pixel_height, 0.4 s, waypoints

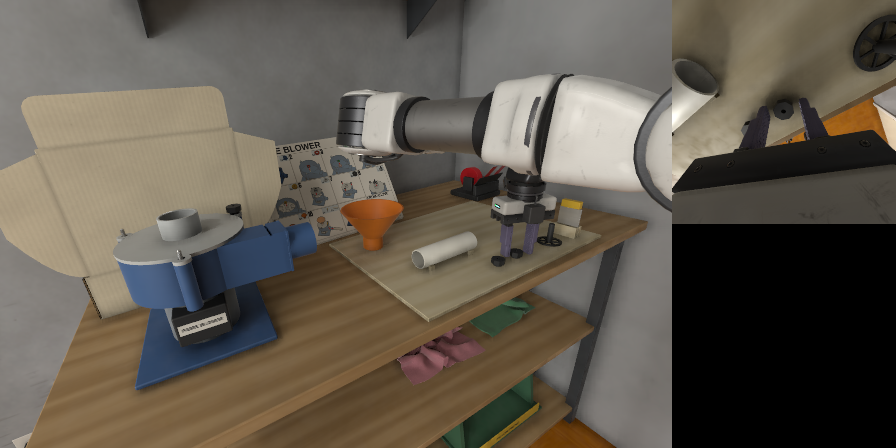R 374 334 615, -1 100 -1, 100 1 9, 42. Base. Camera 362, -3 36 93, 100 9 0

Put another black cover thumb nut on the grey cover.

R515250021500500500460 B500500500
